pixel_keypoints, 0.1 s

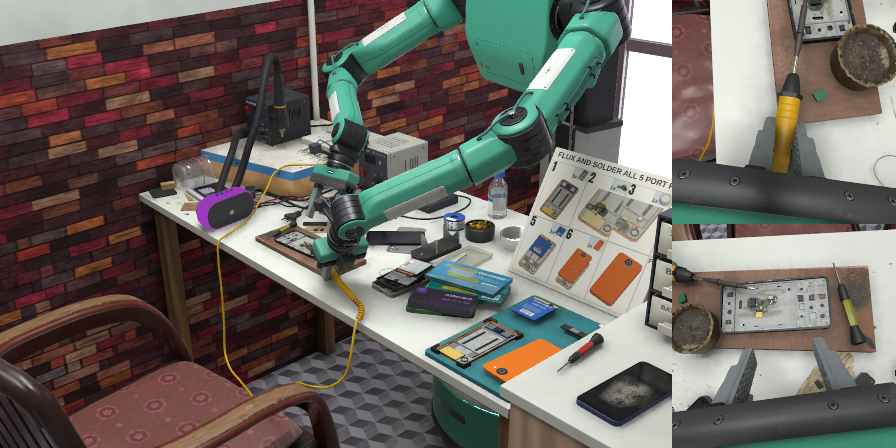R -36 -19 2061, -34 94 -7, -76 -23 61, 60. L -10 109 1870, -18 59 79, 91 -20 36, 17. Base. Camera 872, -4 -91 -40

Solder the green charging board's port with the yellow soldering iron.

R501418500 L503515500498563496490567500 B500500500
